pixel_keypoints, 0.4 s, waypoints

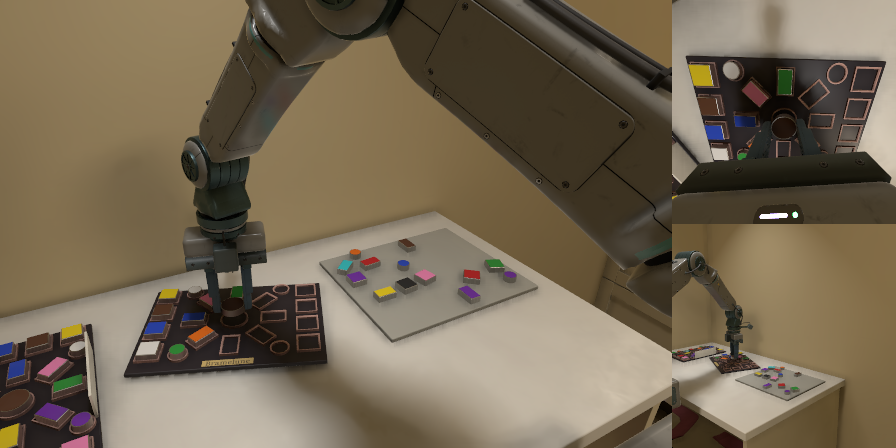R -157 117 719, 0 90 43, 98 -9 18, 35. Base. Camera 469, -1 -89 -45

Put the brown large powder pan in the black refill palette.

R389518507381624507413619506 B500500500
